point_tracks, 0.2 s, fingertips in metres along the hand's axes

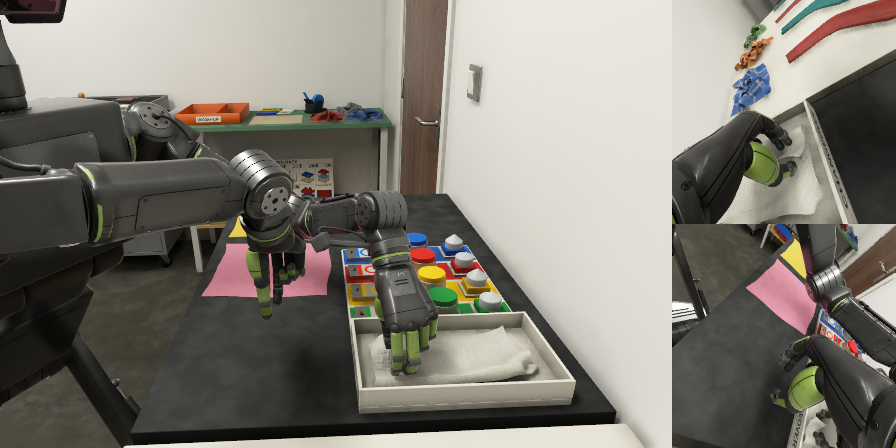R -100 117 711, 2 97 24, 2 -24 97, 32, tips 15 23 124, 24 70 125, 6 70 125, -10 41 66, -22 39 60. L 90 201 715, 5 92 39, -25 -37 90, 24, tips 15 -27 124, 23 -66 126, 6 -66 125, -10 -40 66, -22 -39 60. Base. Camera 494, -2 -92 -38
0: (263.4, 223.5, 0.682)
1: (265.4, 308.8, 0.685)
2: (270.9, 294.8, 0.736)
3 thumb: (0.015, 0.023, 0.124)
4 index: (0.024, 0.070, 0.125)
5 middle: (0.006, 0.070, 0.125)
6 ring: (-0.010, 0.041, 0.066)
7 little: (-0.022, 0.039, 0.060)
10: (395.1, 288.0, 0.668)
11: (389.9, 348.3, 0.735)
12: (400.3, 366.5, 0.695)
13 thumb: (0.015, -0.027, 0.124)
14 index: (0.023, -0.066, 0.126)
15 middle: (0.006, -0.066, 0.125)
16 ring: (-0.010, -0.040, 0.066)
17 little: (-0.022, -0.039, 0.060)
base: (0.000, 0.000, 0.000)

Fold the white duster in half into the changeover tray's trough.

0: (263.6, 223.6, 0.682)
1: (265.4, 308.9, 0.685)
2: (271.0, 294.8, 0.736)
5 middle: (0.006, 0.071, 0.125)
10: (394.9, 290.7, 0.670)
11: (389.8, 350.6, 0.736)
12: (400.2, 368.9, 0.697)
14 index: (0.024, -0.066, 0.125)
15 middle: (0.006, -0.067, 0.125)
17 little: (-0.021, -0.039, 0.060)
